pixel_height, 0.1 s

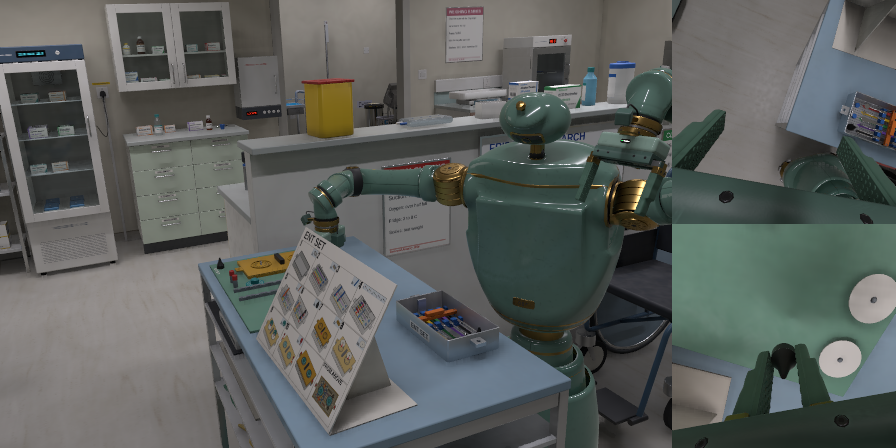R -48 585 1484, -1 100 0, 56 0 83, 23. L 481 290 1016, -39 90 -22, -50 -1 87, 110. Base. Camera 679, -1 29 96, 100 5 0

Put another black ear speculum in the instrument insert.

R344276093499490499490 L610200389 B500500500
